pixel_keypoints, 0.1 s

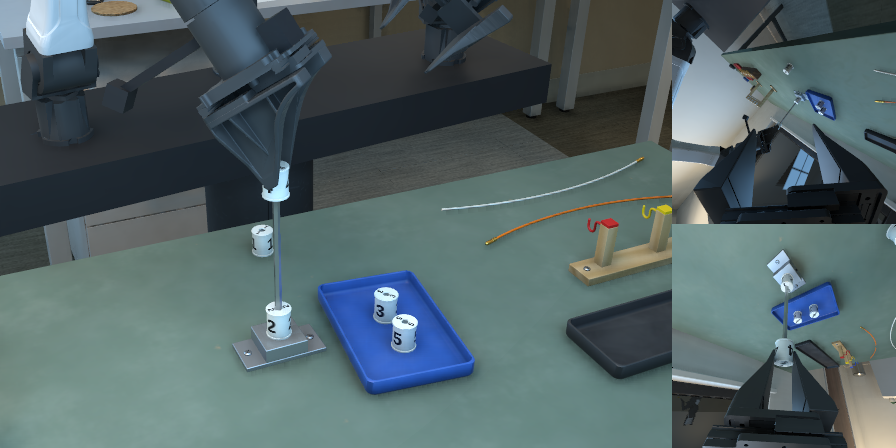R -57 -48 800, 53 81 25, 33 -48 81, 24. L 91 -222 1111, -55 72 -42, 72 66 20, 75. Camera 555, 1 -87 -50

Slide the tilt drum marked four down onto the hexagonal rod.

R360256502429440509443415498 L620145500
